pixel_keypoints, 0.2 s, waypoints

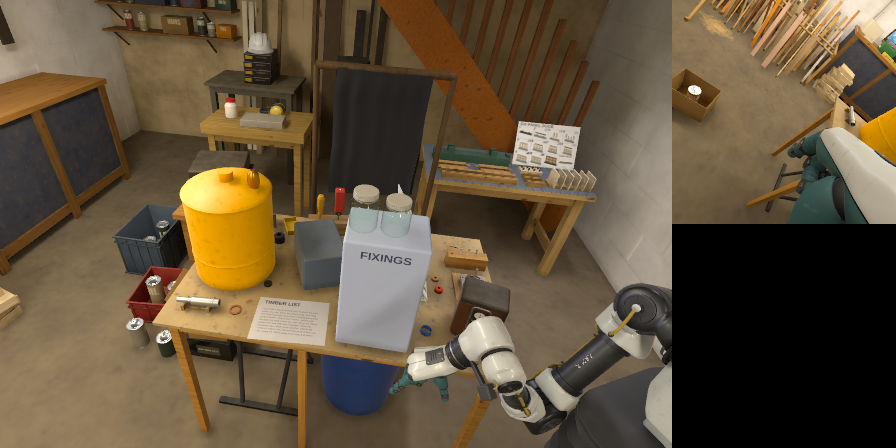R 186 382 838, -6 82 57, -99 -11 6, 72, tips 15 -12 123, 15 105 124, 7 44 74, -10 40 66, -21 39 60. Base. Camera 1038, 5 -82 -57

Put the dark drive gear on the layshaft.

R591703501600754501563747500t500500500i500500500m500500500r500500500l500500500 B536503471
